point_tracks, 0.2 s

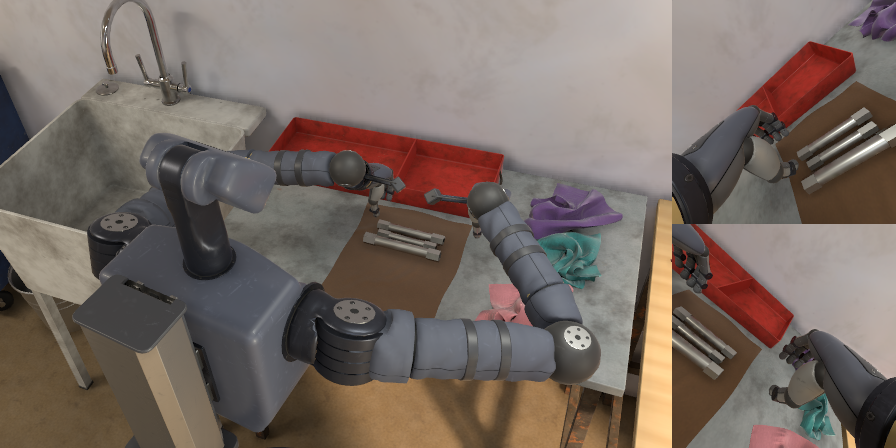R 300 -6 1459, 10 60 79, 23 -79 57, 45, tips 15 17 124, 21 77 126, 4 77 125, -13 77 121, -28 79 110. L 104 -47 1582, 10 67 73, -45 69 -57, 41, tips 15 -19 124, 21 -75 126, 4 -75 125, -13 -76 121, -28 -78 109. Base. Camera 1141, -6 -73 -68
0: (481.9, 183.2, 1.364)
1: (476.0, 232.6, 1.440)
2: (479.6, 208.3, 1.478)
3: (0.015, 0.017, 0.124)
4: (0.021, 0.077, 0.126)
5: (0.004, 0.077, 0.125)
6: (-0.013, 0.077, 0.121)
7: (-0.028, 0.079, 0.110)
10: (377.5, 163.7, 1.493)
11: (375.0, 211.5, 1.564)
12: (386.1, 193.5, 1.599)
13: (0.015, -0.019, 0.124)
14: (0.021, -0.075, 0.126)
15: (0.004, -0.075, 0.125)
16: (-0.013, -0.076, 0.121)
17: (-0.028, -0.078, 0.109)
base: (0.000, 0.000, 0.000)

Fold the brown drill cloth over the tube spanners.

0: (481.7, 183.2, 1.364)
1: (475.9, 232.7, 1.441)
2: (479.5, 208.4, 1.478)
4: (0.021, 0.076, 0.125)
7: (-0.028, 0.079, 0.109)
10: (365.4, 159.3, 1.505)
11: (364.1, 206.0, 1.580)
12: (376.2, 186.2, 1.614)
13: (0.015, -0.017, 0.124)
14: (0.021, -0.076, 0.126)
15: (0.004, -0.076, 0.125)
16: (-0.013, -0.077, 0.122)
17: (-0.028, -0.079, 0.109)
